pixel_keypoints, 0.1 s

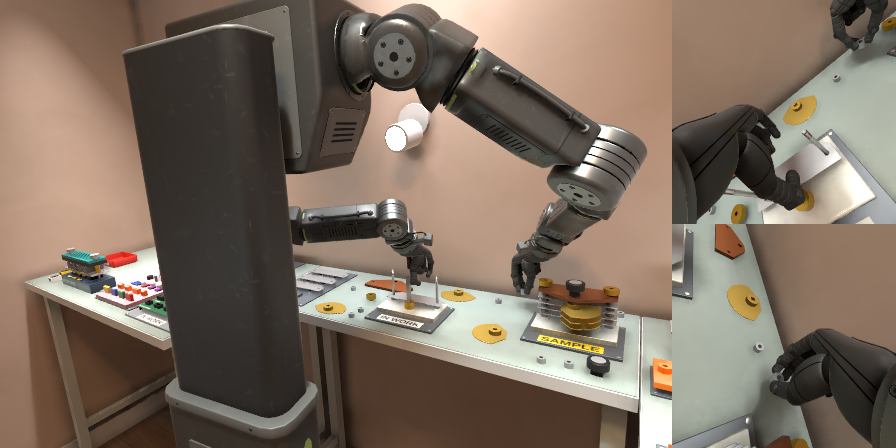R 442 152 950, 8 98 20, -15 -19 97, 7, tips 13 29 104, 20 49 105, 5 49 105, -8 36 47, -19 35 43. L 211 140 974, 14 98 17, -58 21 -79, 30, tips 13 -10 91, 13 -68 91, 5 -37 62, -9 -33 55, -18 -33 49. Base. Camera 425, -8 -98 -20

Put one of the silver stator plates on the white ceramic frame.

R656505494658582498654577491t501510497i499493497m500497498r500500500l500499501 L576490500577566503584559497t500500500i500500500m500500500r500500500l500501501 B500500500
